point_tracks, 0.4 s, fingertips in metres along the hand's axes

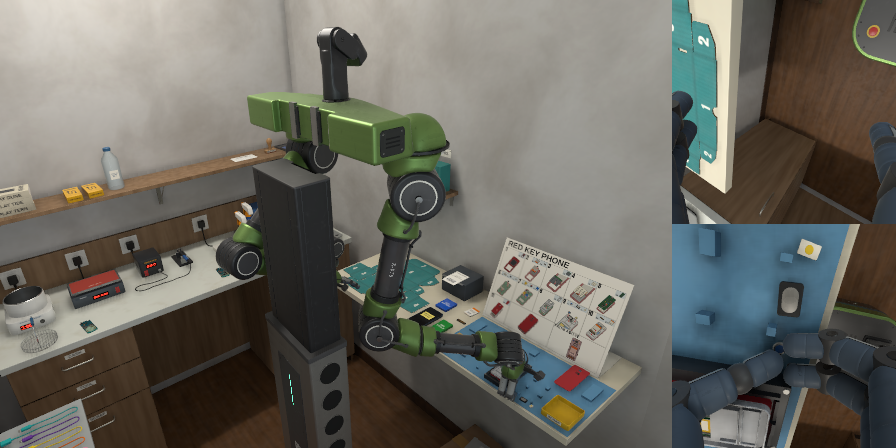R 511 494 1340, 9 89 44, -62 40 -67, 0, tips 0 -9 129, 12 8 131, -12 6 130. L 21 272 1638, 39 67 64, -63 69 -34, 126, tips 0 75 145, 12 -74 147, -12 -74 147. Base. Camera 1931, -6 -91 -41
0: (512.9, 360.9, 1.286)
1: (510.9, 389.8, 1.346)
2: (508.4, 394.2, 1.333)
3 thumb: (0.000, -0.009, 0.129)
4 index: (0.012, 0.008, 0.131)
5 middle: (-0.012, 0.006, 0.130)
10: (327.6, 279.2, 1.562)
11: (327.9, 314.6, 1.613)
12: (353.6, 283.9, 1.663)
13 thumb: (0.000, 0.075, 0.145)
14 index: (0.012, -0.074, 0.147)
15 middle: (-0.012, -0.074, 0.147)
base: (0.000, 0.000, 0.000)

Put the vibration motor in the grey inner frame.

0: (513.2, 358.7, 1.282)
1: (511.1, 387.8, 1.343)
2: (508.6, 392.2, 1.329)
3 thumb: (0.000, -0.007, 0.128)
4 index: (0.012, 0.006, 0.130)
5 middle: (-0.012, 0.006, 0.129)
10: (327.7, 279.2, 1.561)
11: (327.9, 314.6, 1.613)
12: (353.6, 283.9, 1.663)
